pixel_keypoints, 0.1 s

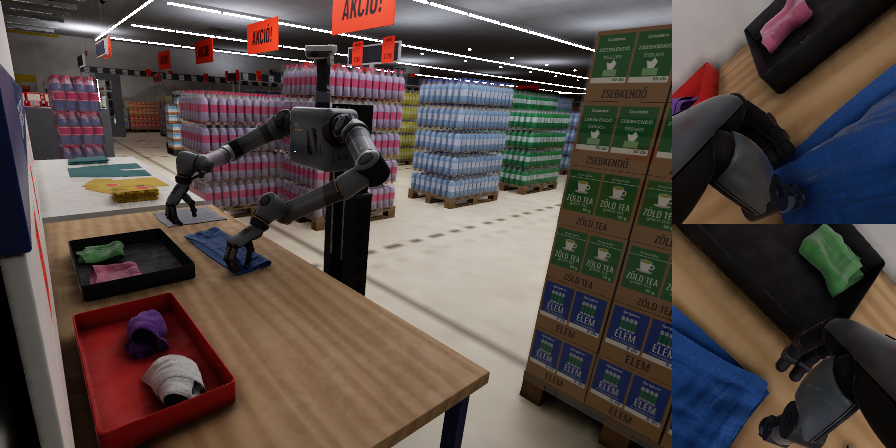R -591 -24 1547, 22 84 49, -66 50 -56, 50, tips 16 14 124, 27 80 125, 6 80 125, -16 80 121. L -316 133 1283, -7 96 26, 78 -11 61, 31, tips 17 -21 124, 26 -69 125, 6 -69 125, -15 -69 121. Base. Camera 537, 4 -96 -29

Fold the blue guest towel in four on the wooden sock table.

R338450500359482502342497498t500500500i500500500m500500500r500500500 L402507498410557501394562497t500505500i500498500m500498500r500498500 B500500500
